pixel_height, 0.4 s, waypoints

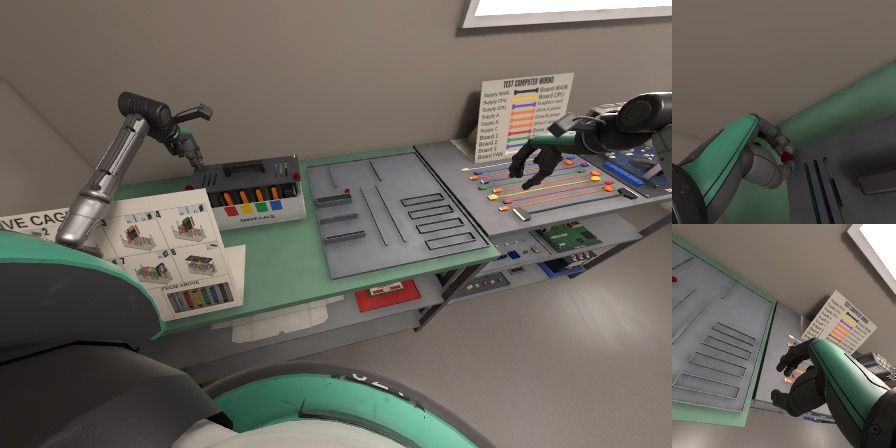R 434 335 418, 1 100 -1, 2 1 100, 28, tips 15 25 124, 24 68 125, 7 68 125, -10 40 66, -21 39 60. L -412 389 560, -2 100 -1, 40 0 -92, 10, tips 15 -33 123, 24 -56 125, 6 -60 125, -10 -40 64, -21 -39 58. Base. Head 17 49. Camera 571, 0 77 64, 100 1 0

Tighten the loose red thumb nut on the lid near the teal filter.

R522177236500500500499t500500500i500499500m500500500r500500500l500500500 L196162184499603499490t501492498i499506498m500507497r500500496l501499497 B500500499 E500499
